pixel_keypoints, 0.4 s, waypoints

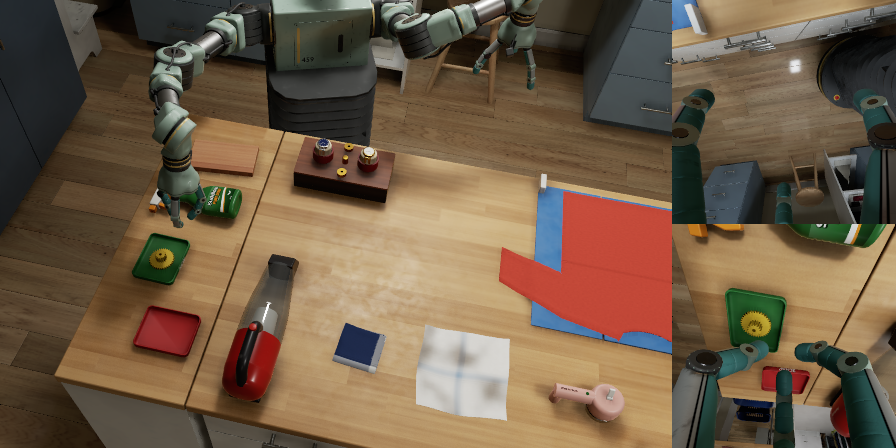R -360 -17 1615, -8 76 65, 83 41 -37, 30, tips 0 -27 146, 18 11 146, -18 11 146. L 447 -409 1808, -4 59 80, -99 9 -11, 142, tips 0 82 147, 71 -41 147, -71 -41 147. Base. Camera 1439, 3 -59 -80

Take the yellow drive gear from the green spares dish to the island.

R317468523314519522328537516t500501501i504502501m496502501 L680209500 B500500500
